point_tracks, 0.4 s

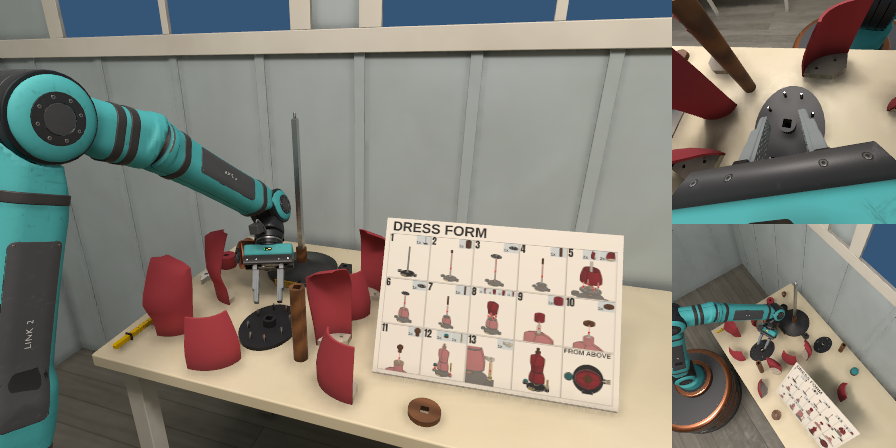R -151 163 977, 4 90 -43, -100 3 -4, 40. Base. Camera 582, -2 -93 -37
0: (268.1, 246.5, 1.029)
1: (280.6, 295.9, 0.978)
2: (253.4, 296.9, 0.976)
base: (0.000, 0.000, 0.000)

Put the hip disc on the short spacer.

0: (268.6, 250.4, 1.029)
1: (280.9, 300.0, 0.979)
2: (253.8, 300.9, 0.977)
